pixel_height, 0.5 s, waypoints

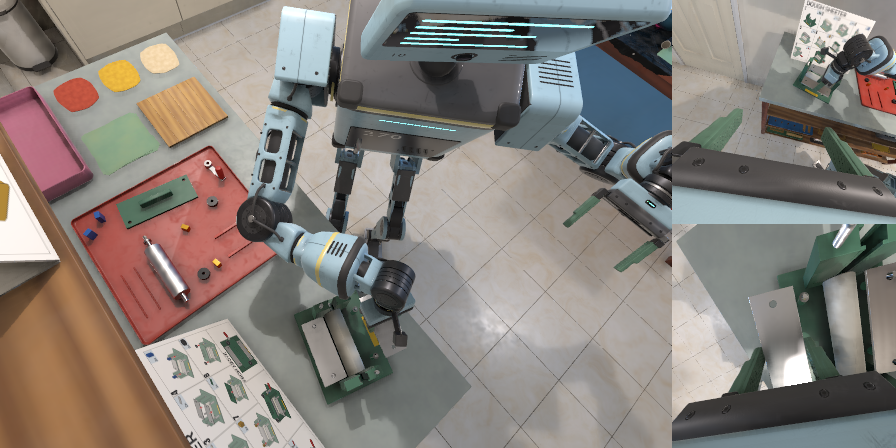R 188 851 124, 10 98 -19, -92 1 -39, 55. L 565 595 242, -58 62 -52, -68 -1 74, 110. Base. Camera 947, 8 91 40, 100 -9 0

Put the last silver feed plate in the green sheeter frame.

R368328091502500502490 L595242352
